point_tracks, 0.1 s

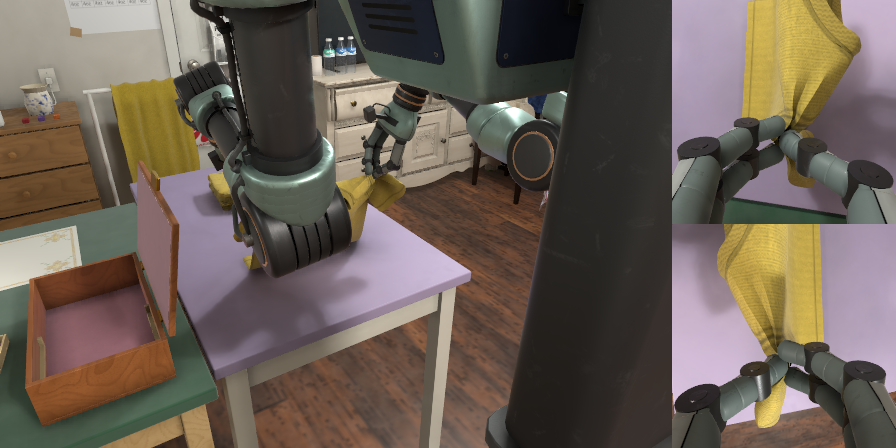R 80 -109 975, -35 79 50, -46 -61 65, 0, tips 0 -6 143, 12 4 144, -12 7 145. L -142 -47 875, 22 63 74, 45 61 -65, 0, tips 0 5 143, 12 -7 145, -12 -7 145. Base. Camera 563, -3 -89 -46
0: (398.8, 116.9, 0.915)
1: (376.6, 172.5, 0.969)
2: (371.7, 167.2, 0.982)
3: (0.000, -0.006, 0.143)
4: (0.012, 0.004, 0.144)
5: (-0.012, 0.007, 0.145)
10: (233.4, 148.7, 0.786)
11: (259.8, 200.8, 0.869)
12: (256.0, 194.5, 0.882)
13: (0.000, 0.005, 0.143)
14: (0.012, -0.007, 0.145)
15: (-0.012, -0.007, 0.145)
base: (0.000, 0.000, 0.000)

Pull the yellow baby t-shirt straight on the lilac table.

0: (405.4, 107.7, 0.896)
1: (380.1, 163.5, 0.952)
2: (375.0, 157.9, 0.964)
3: (0.000, 0.015, 0.130)
4: (0.012, -0.011, 0.136)
5: (-0.012, -0.010, 0.137)
10: (233.4, 138.8, 0.765)
11: (261.2, 190.7, 0.852)
12: (257.3, 184.0, 0.865)
13: (0.000, -0.014, 0.131)
14: (0.012, 0.009, 0.137)
15: (-0.012, 0.009, 0.137)
